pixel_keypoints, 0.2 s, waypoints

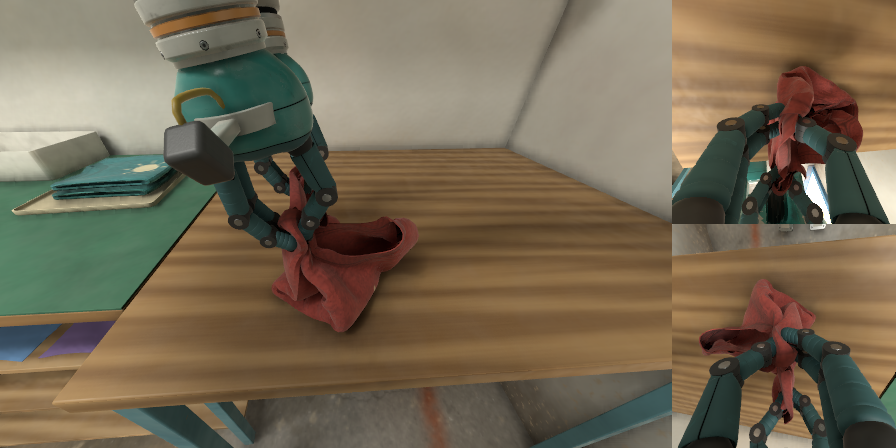R -44 6 232, 17 73 66, -98 18 5, 0, tips 0 -11 145, 12 4 146, -12 6 148. L -54 -56 319, 17 83 53, 98 -18 -3, 0, tips 0 10 146, 12 -6 147, -12 -5 147. Base. Head 0 36. Camera 254, 0 -81 -58

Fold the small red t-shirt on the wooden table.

R393361559457525538440530539t500526485i500481490m500477487 L424319531461453526449456527t500471483i500524487m500521489 B500500500 E500500
